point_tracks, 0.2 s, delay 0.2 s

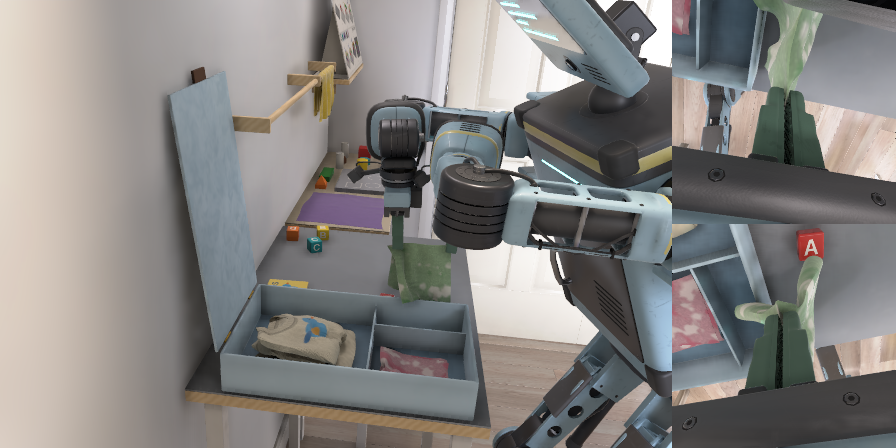R 121 35 1157, 3 92 38, 14 -38 91, 2. L 225 42 1145, -9 92 39, 14 -37 92, 3. Base. Camera 648, 4 -92 -38
0: (397.2, 182.7, 1.111)
1: (396.6, 243.2, 1.147)
2: (397.1, 238.6, 1.167)
10: (461.6, 186.3, 1.099)
11: (450.4, 242.2, 1.156)
12: (450.9, 247.0, 1.134)
base: (0.000, 0.000, 0.000)

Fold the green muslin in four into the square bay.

0: (397.4, 199.4, 1.118)
1: (396.9, 259.0, 1.153)
2: (397.3, 254.7, 1.172)
10: (462.4, 203.5, 1.104)
11: (450.7, 257.7, 1.163)
12: (451.2, 263.2, 1.140)
